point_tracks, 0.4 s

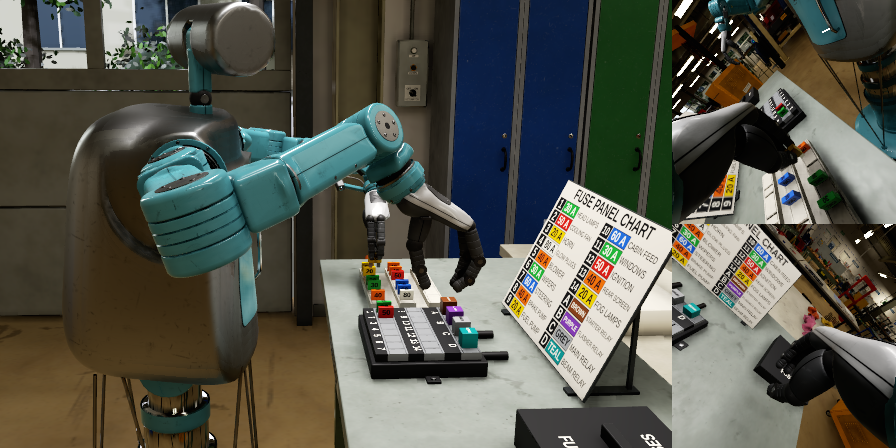R 141 75 1015, -1 97 24, 100 -1 7, 27, tips 15 26 124, 21 68 126, 4 68 125. L 83 63 1637, 0 100 10, -6 -10 99, 4, tips 15 -38 124, 21 -57 126, 5 -57 125. Base. Camera 559, 1 -97 -24
0: (443.8, 191.2, 0.986)
1: (422.5, 278.6, 1.013)
2: (456.9, 278.3, 1.016)
3: (0.015, 0.026, 0.124)
4: (0.021, 0.068, 0.126)
5: (0.004, 0.068, 0.125)
10: (373.3, 196.7, 1.625)
11: (372.5, 251.0, 1.649)
12: (373.7, 252.5, 1.625)
13: (0.015, -0.038, 0.124)
14: (0.021, -0.057, 0.126)
15: (0.005, -0.057, 0.125)
base: (0.000, 0.000, 0.000)

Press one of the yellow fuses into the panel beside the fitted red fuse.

0: (443.8, 191.3, 0.986)
1: (422.6, 278.7, 1.013)
2: (457.0, 278.4, 1.016)
4: (0.021, 0.067, 0.126)
10: (377.9, 206.6, 1.528)
11: (377.1, 264.1, 1.552)
12: (378.3, 265.8, 1.532)
13: (0.017, -0.056, 0.118)
14: (0.020, -0.046, 0.122)
15: (0.004, -0.051, 0.123)
